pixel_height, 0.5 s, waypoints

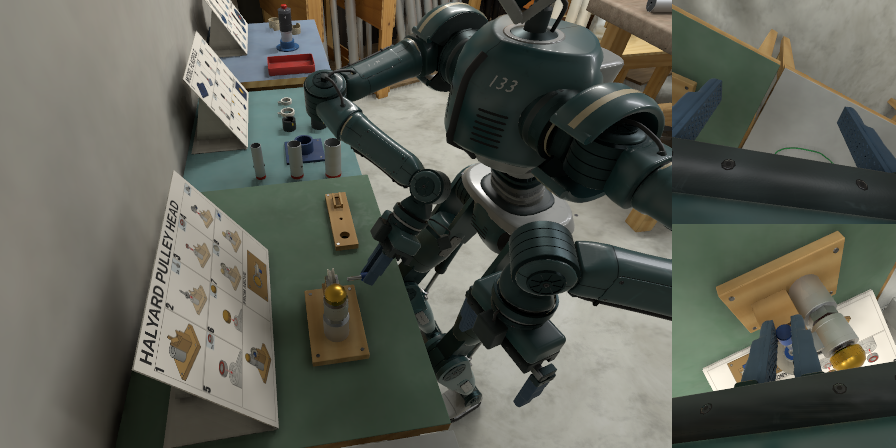R 53 636 519, -52 80 -31, 15 -27 -95, 15. L 208 535 286, 0 100 0, 39 0 -92, 110. Base. Camera 746, -1 69 72, 100 2 0

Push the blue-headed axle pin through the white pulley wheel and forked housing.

R355275109500501500486 L492357211 B500500500
